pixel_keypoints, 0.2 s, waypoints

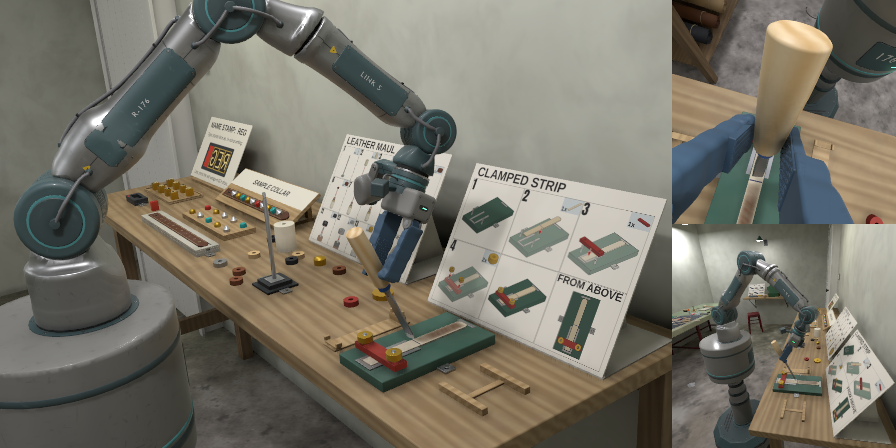R 65 78 1184, -36 93 2, -52 -22 82, 29. Camera 1434, -9 -95 -30

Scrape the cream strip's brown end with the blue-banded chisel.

R566468503548572508534563500
